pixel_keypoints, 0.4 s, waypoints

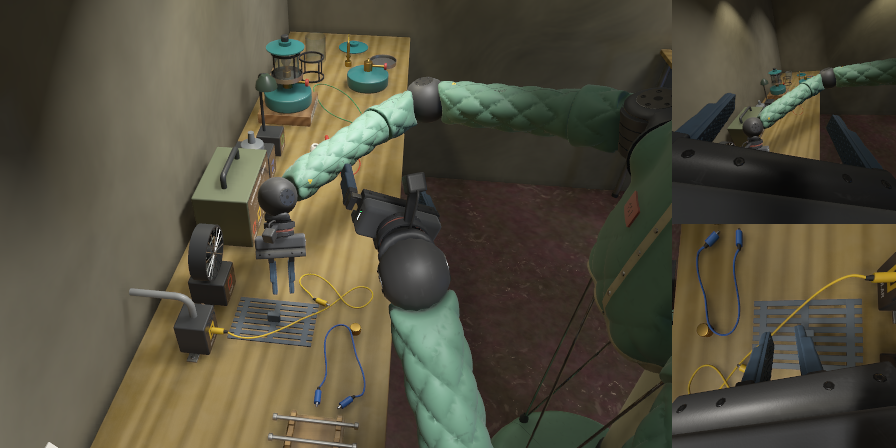R -119 146 1270, 5 99 11, -100 6 -6, 26. L 72 -62 848, -11 -59 80, 93 23 29, 110. Base. Camera 1037, 0 -76 -65

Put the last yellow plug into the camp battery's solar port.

R441509512466576518449587506 L562509500 B500500500
